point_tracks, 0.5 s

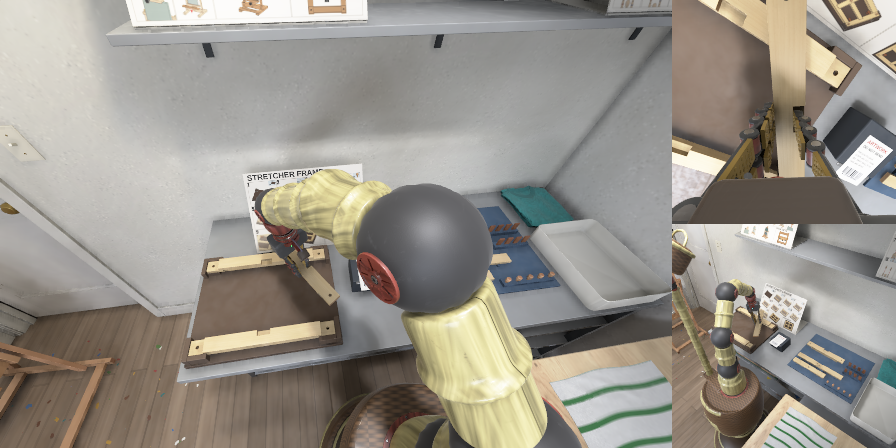R -111 129 795, 10 61 79, 75 -57 34, 23. Base. Camera 1614, 0 -66 -75
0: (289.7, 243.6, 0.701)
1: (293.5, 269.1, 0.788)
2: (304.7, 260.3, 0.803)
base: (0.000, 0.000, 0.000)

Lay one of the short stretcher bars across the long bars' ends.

0: (231.8, 255.7, 0.679)
1: (246.4, 278.1, 0.770)
2: (252.7, 275.1, 0.773)
